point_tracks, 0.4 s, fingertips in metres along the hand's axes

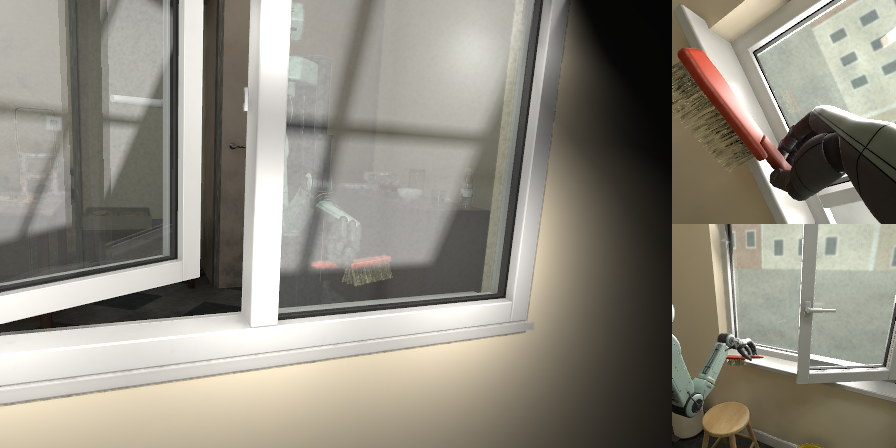R 5 94 1172, -18 92 -34, 69 -12 -71, 17, tips 21 38 148, 29 72 150, 6 75 148, -16 71 145. Camera 1102, 6 -98 -17
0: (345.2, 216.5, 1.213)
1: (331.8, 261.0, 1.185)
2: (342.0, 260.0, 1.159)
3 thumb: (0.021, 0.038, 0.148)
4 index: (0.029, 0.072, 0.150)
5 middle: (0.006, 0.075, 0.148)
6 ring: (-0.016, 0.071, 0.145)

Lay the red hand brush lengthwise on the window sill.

0: (343.1, 211.8, 1.132)
1: (324.9, 258.1, 1.109)
2: (329.1, 257.8, 1.090)
3 thumb: (0.022, 0.073, 0.133)
4 index: (0.027, 0.050, 0.141)
5 middle: (0.006, 0.069, 0.147)
6 ring: (-0.016, 0.066, 0.143)
